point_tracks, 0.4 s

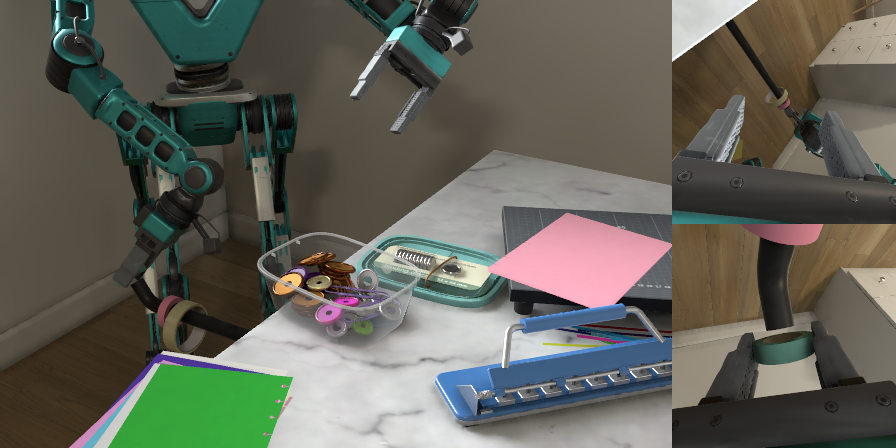R -348 84 1353, -61 77 17, -10 14 -99, 52. L 67 -175 1221, -56 82 -11, -75 -56 -36, 74. Camera 1271, -1 -90 -44
0: (169.9, 217.4, 1.332)
1: (136.4, 268.4, 1.388)
2: (121.4, 277.0, 1.317)
10: (422.0, 45.7, 1.234)
11: (356.1, 89.3, 1.204)
12: (400.7, 126.9, 1.238)

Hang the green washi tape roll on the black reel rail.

0: (180.2, 234.2, 1.336)
1: (147.3, 286.6, 1.386)
2: (134.2, 294.2, 1.324)
10: (422.1, 45.8, 1.235)
11: (356.2, 89.3, 1.204)
12: (400.8, 126.9, 1.238)
